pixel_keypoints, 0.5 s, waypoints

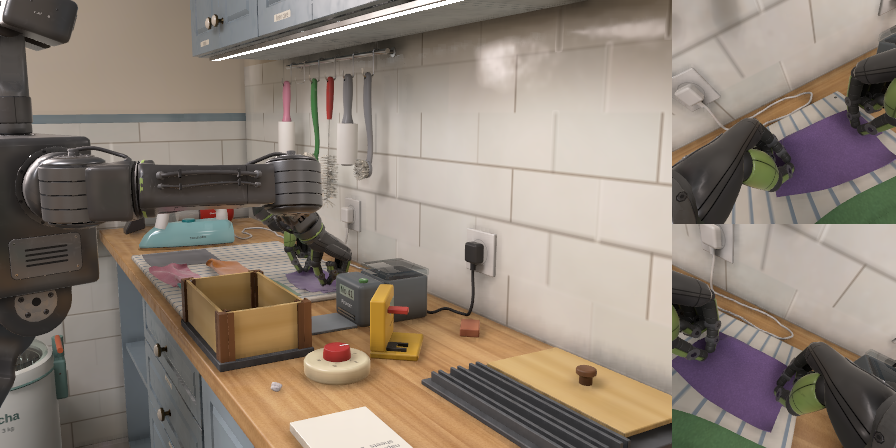R -20 125 1458, -11 91 40, 90 -8 43, 0, tips 16 40 123, 17 53 124, 6 44 72, -10 40 64, -21 40 58. L -79 104 1574, 12 99 -7, -90 8 -42, 0, tips 16 -38 123, 17 -54 124, 6 -43 73, -10 -40 65, -21 -39 59. Base. Camera 406, -1 -99 -17

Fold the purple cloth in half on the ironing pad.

R496513501485586500495585502t499495502i499506502m500501502r500500502l500500501 L461492500461567499472565501t499503501i499495501m500500502r500500502l500500501 B500500500
